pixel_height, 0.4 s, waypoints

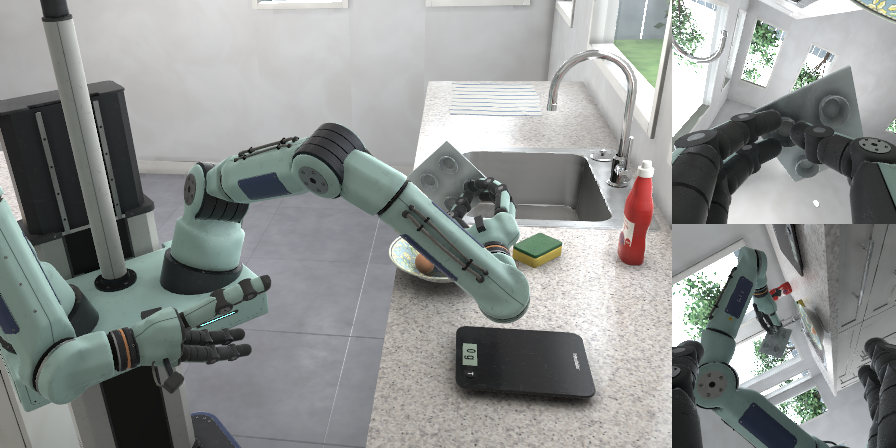R -167 599 874, 86 9 50, -32 86 39, 152, tips 0 -92 177, 15 91 179, -15 90 178. L 252 552 1195, 2 -19 98, -90 43 10, 7, tips 0 17 175, 15 -11 174, -15 -13 177. Camera 749, -2 45 89, 100 4 0

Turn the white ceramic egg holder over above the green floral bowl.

R245315151501500499500t500500500i500501500m500500500 L473183223520505493493t500479489i500511495m500517491
